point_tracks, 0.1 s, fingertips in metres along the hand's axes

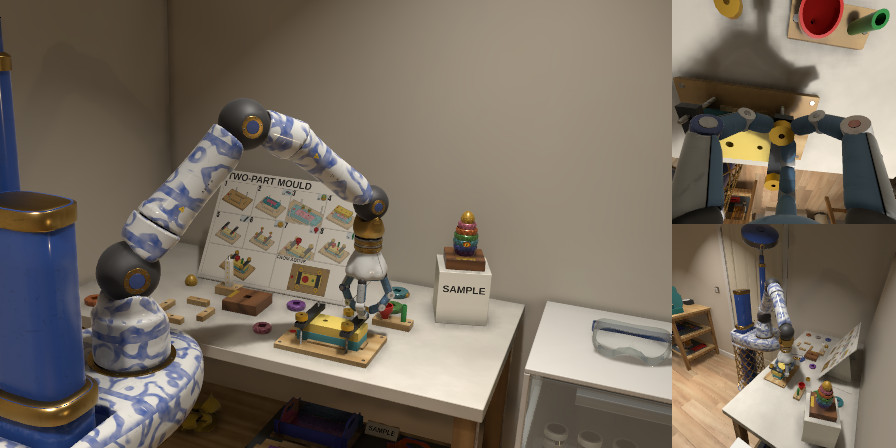R 60 196 1576, -5 95 30, 72 24 -65, 22, tips 0 -21 132, 14 9 132, -13 14 132. Base. Camera 708, 4 -96 -29
0: (365.9, 261.2, 1.541)
1: (355.4, 309.8, 1.590)
2: (369.8, 316.0, 1.562)
3 thumb: (0.000, -0.021, 0.132)
4 index: (0.014, 0.009, 0.132)
5 middle: (-0.013, 0.014, 0.132)
base: (0.000, 0.000, 0.000)

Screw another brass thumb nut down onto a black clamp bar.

0: (365.5, 260.9, 1.541)
1: (354.6, 309.4, 1.591)
2: (369.7, 315.9, 1.562)
3 thumb: (0.000, -0.023, 0.131)
4 index: (0.015, 0.010, 0.131)
5 middle: (-0.016, 0.012, 0.132)
